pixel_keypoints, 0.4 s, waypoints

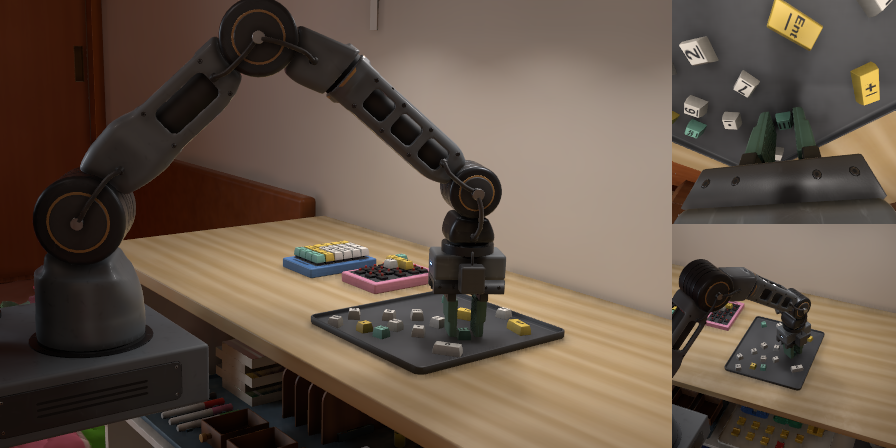R 175 137 1217, -2 98 20, 100 1 5, 24. Base. Camera 407, 2 -98 -21

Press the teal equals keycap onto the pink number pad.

R630524501611651501640651501
